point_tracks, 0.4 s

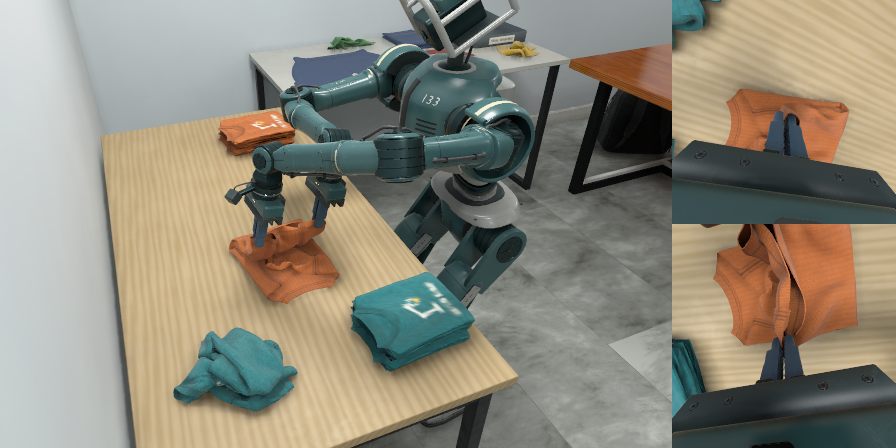R -44 -6 1274, -21 83 51, -47 -54 70, 4. L -178 37 1214, -20 84 50, -48 -53 70, 4. Base. Camera 1619, 0 -82 -57
0: (326.6, 176.6, 1.212)
1: (318.9, 223.2, 1.265)
2: (314.4, 217.7, 1.282)
10: (264.2, 193.6, 1.153)
11: (255.4, 236.2, 1.222)
12: (259.3, 242.0, 1.205)
base: (0.000, 0.000, 0.000)

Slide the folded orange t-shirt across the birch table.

0: (331.6, 192.2, 1.197)
1: (324.3, 236.5, 1.259)
2: (320.5, 231.4, 1.272)
10: (268.0, 210.4, 1.136)
11: (260.9, 250.7, 1.212)
12: (264.2, 256.1, 1.198)
